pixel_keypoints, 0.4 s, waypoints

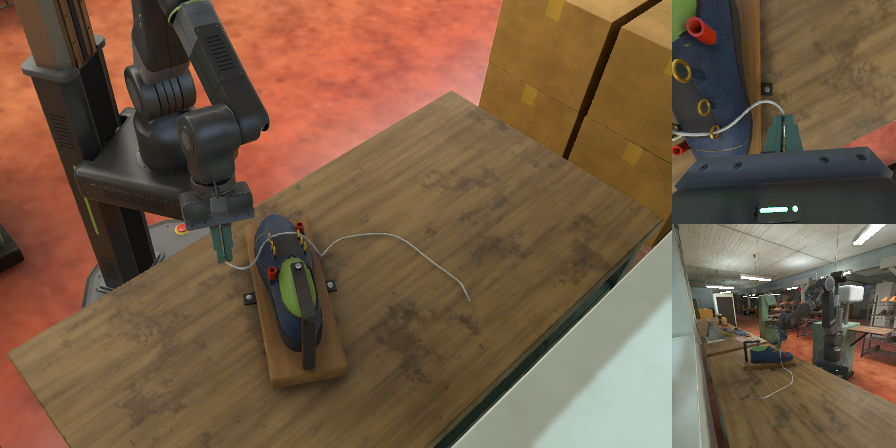R -190 51 1128, 2 84 55, -94 20 -26, 3. Camera 946, 3 -68 -74

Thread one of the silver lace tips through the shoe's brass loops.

R383435497397536479387533490
